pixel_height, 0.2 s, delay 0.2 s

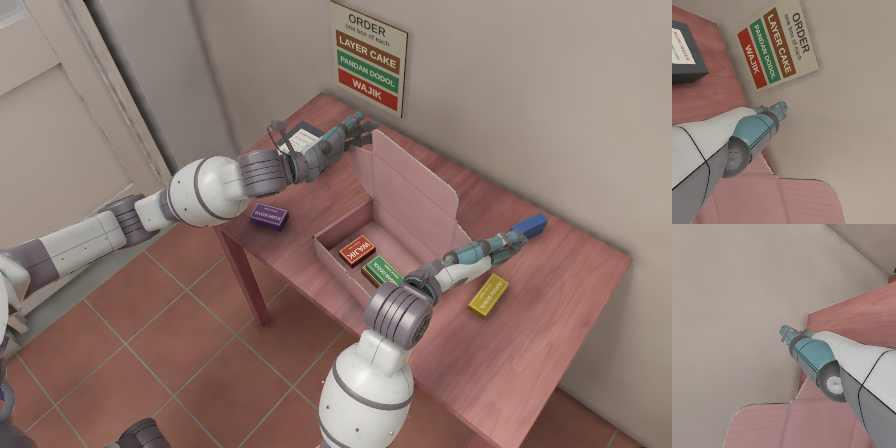R 191 714 526, 9 -3 100, 89 45 -7, 35, tips 73 128 92, 38 177 120, 6 190 125. L 55 716 698, 99 -2 -14, -14 -45 -88, 36, tips 72 -128 91, 38 -177 119, 6 -190 125. Base. Camera 964, -5 81 58, 100 6 0

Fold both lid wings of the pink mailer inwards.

R444212259511505508499t500501500i501501500m499499501 L377157258490496491499t500500501i500500500m500501502 B500500500
